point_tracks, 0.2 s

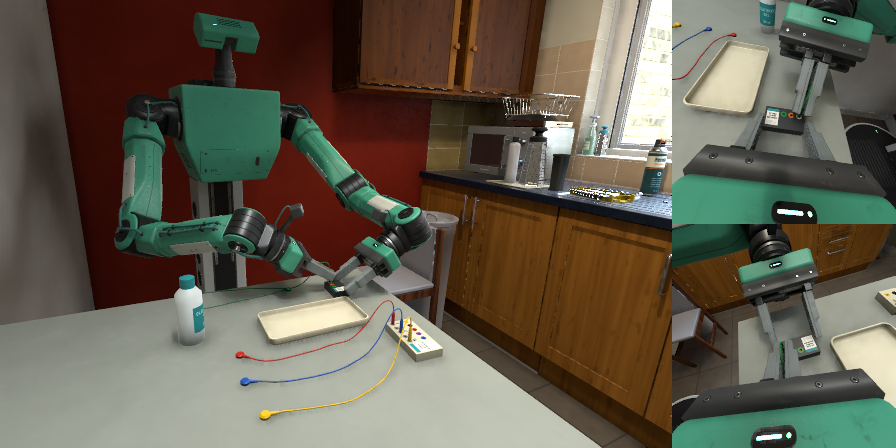R -17 111 828, 80 47 37, 28 25 -93, 4. L 17 129 824, -78 59 -20, -41 -24 88, 59. Camera 1177, 2 -97 -26
0: (281.4, 248.9, 0.784)
1: (326.0, 270.9, 0.840)
2: (328.9, 275.0, 0.817)
10: (383.5, 248.7, 0.848)
11: (335.3, 275.1, 0.858)
12: (350.6, 288.5, 0.789)

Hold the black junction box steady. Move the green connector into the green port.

0: (281.4, 246.9, 0.782)
1: (326.3, 269.5, 0.836)
2: (328.7, 272.8, 0.818)
10: (383.5, 249.2, 0.848)
11: (336.6, 276.8, 0.852)
12: (349.2, 287.9, 0.795)
